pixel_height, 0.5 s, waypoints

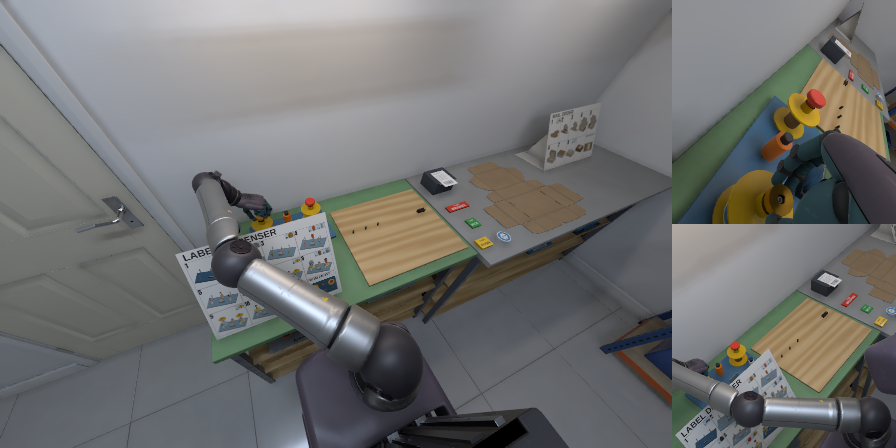R -299 641 613, 0 100 1, 89 0 45, 25, tips 13 26 124, 24 65 125, 7 66 126, -10 43 56, -22 41 51. Base. Camera 763, 0 75 67, 100 0 0

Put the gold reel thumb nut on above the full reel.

R258215122499397500511t501495500i500507500m500506499r500497507l500499505 B500500500
